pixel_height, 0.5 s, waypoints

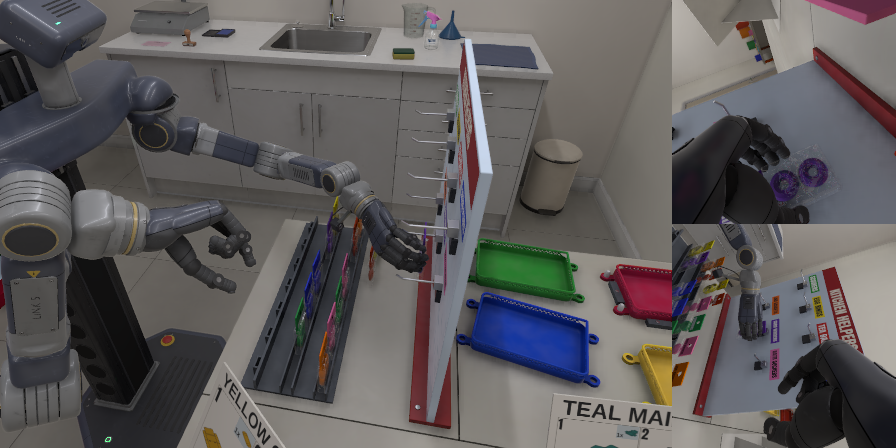R -130 405 438, 59 80 -11, 47 -23 86, 16, tips 15 25 125, 15 68 126, 7 44 74, -10 41 66, -21 39 60. L 169 618 715, 91 38 -17, 19 -2 98, 53, tips 15 -13 125, 21 -81 126, 4 -81 125, -12 -80 122, -28 -78 109. Base. Camera 788, 0 60 80, 100 0 0

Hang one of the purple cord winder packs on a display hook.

R236269383500500500501t500500500i500500500m500500500l500500499 L416254169500500500502t500501500i500498500m500498500r500498500l500498500 B500500500
